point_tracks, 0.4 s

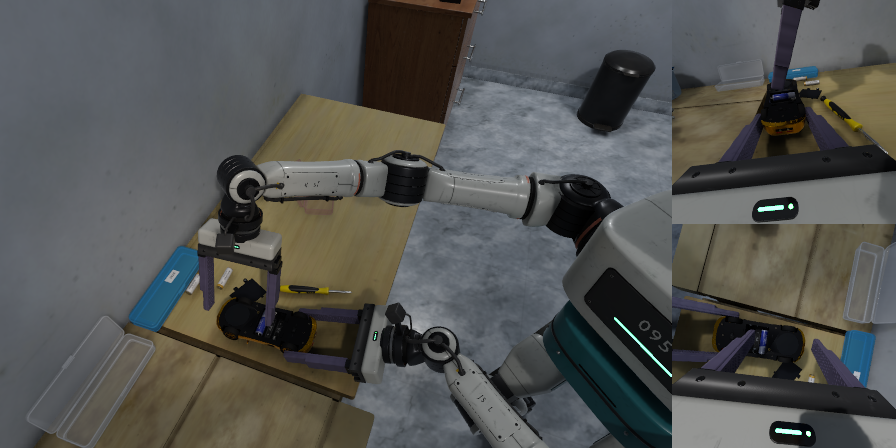R -176 155 791, -12 86 50, -97 -21 13, 106. L -69 206 812, -94 -1 35, 24 -73 64, 78. Camera 778, 1 -66 -75
0: (239.1, 253.6, 0.732)
1: (271.1, 316.6, 0.783)
2: (205.9, 300.0, 0.799)
10: (359.7, 340.2, 0.770)
11: (305.6, 311.2, 0.843)
12: (290.0, 358.0, 0.781)

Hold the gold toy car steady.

0: (239.1, 253.7, 0.732)
1: (271.1, 316.6, 0.783)
2: (206.0, 300.0, 0.799)
10: (359.4, 340.7, 0.770)
11: (306.6, 307.6, 0.849)
12: (288.1, 363.1, 0.775)
